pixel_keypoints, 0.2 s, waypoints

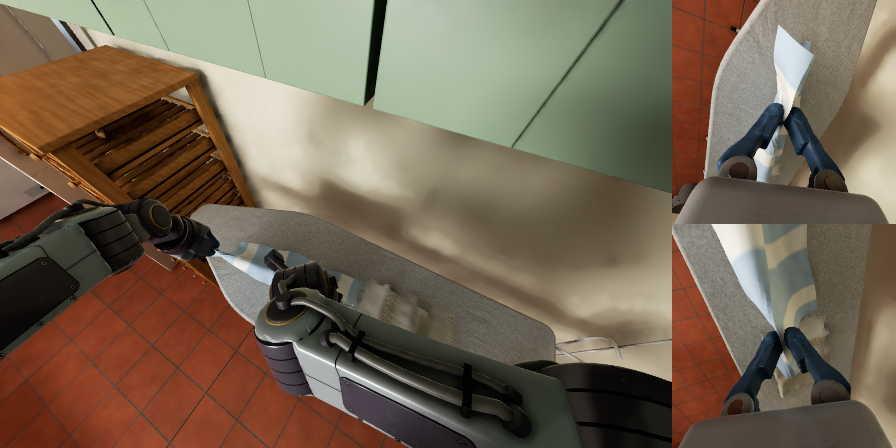R -31 136 440, 5 31 95, 39 -88 26, 2. L -280 52 499, 5 31 95, 39 -88 26, 2. Base. Head 0 55. Camera 1501, 0 -57 -82

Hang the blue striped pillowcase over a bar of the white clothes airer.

R492605419497595457502574448 L328534383377527417375539426 B500500500
